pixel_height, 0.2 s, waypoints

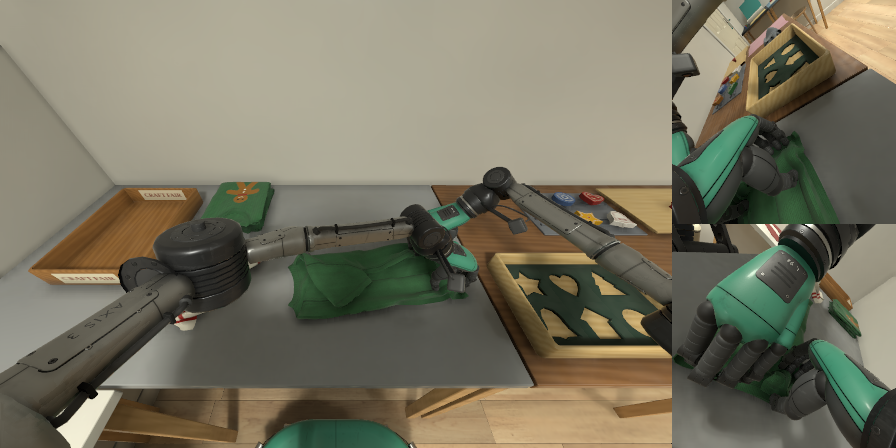R 243 464 378, -5 100 1, -99 -5 -13, 40, tips 15 20 124, 21 75 126, 4 76 125, -13 74 122, -28 75 109. L 259 464 273, 3 100 -1, -99 3 -14, 40, tips 15 -20 124, 21 -75 125, 4 -76 125, -12 -74 122, -28 -75 109. Base. Head 0 36. Camera 481, 0 70 72, 100 0 0

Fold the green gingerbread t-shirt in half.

R426250013499500500477t501517496i499491498m500496499r500496500l500498500 L445285013500500500475t502481496i500509499m500505499r500503500l500503500 B500500500
